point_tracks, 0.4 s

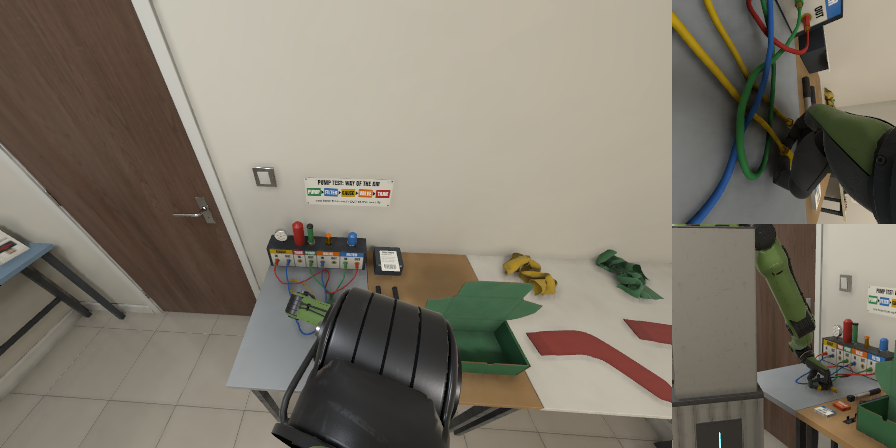R 25 394 822, 40 90 18, 74 -43 52, 1, tips 18 34 105, 19 58 107, 6 44 70, -10 41 62. Base. Head -69 40. Camera 833, 0 -76 -64
0: (328.5, 302.9, 0.801)
1: (339.7, 332.2, 0.817)
2: (343.9, 328.2, 0.828)
3: (0.018, 0.034, 0.105)
4: (0.019, 0.058, 0.107)
5: (0.006, 0.044, 0.070)
6: (-0.010, 0.041, 0.062)
base: (0.000, 0.000, 0.000)
head: (-1.199, 0.700)

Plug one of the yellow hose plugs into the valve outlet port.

0: (327.6, 300.8, 0.788)
1: (340.0, 329.6, 0.807)
2: (343.6, 325.6, 0.818)
3: (0.019, 0.043, 0.102)
4: (0.020, 0.049, 0.103)
5: (0.006, 0.044, 0.065)
6: (-0.010, 0.042, 0.058)
